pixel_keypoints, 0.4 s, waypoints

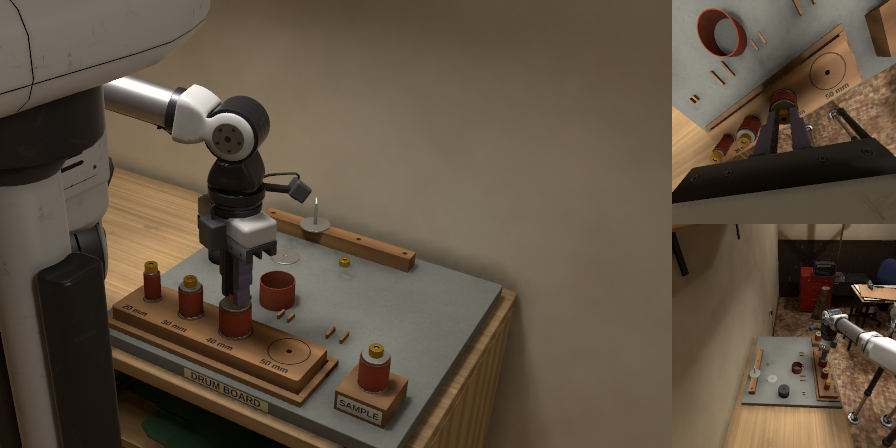R -131 87 984, -7 89 46, 64 39 -66, 17. Base. Camera 1455, 7 -89 -46

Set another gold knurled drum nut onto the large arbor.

R400475500398588501401607500 B499500500
